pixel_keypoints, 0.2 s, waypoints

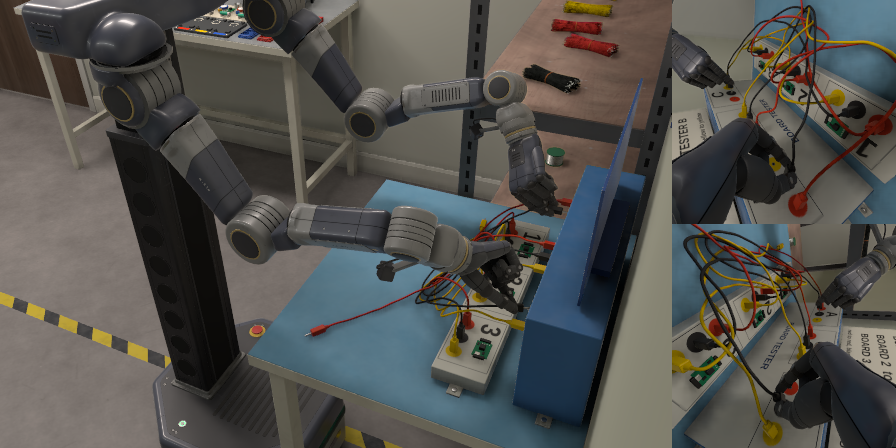R 275 124 1087, 63 77 12, 44 -48 76, 0, tips 8 35 124, 17 55 126, 6 45 62, -10 43 56, -22 42 51. L 405 -35 1292, 72 64 27, 46 -72 51, 0, tips 16 -37 124, 16 -59 126, 7 -45 63, -10 -43 56, -22 -42 51. Base. Camera 896, -5 -80 -59

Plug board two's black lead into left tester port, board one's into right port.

R625529500669619502672610499t503510497i501491497m500500500r500500500l501499501 L672410498715467498712478498t501491497i502509497m500500500r500500500l501500500 B500500500
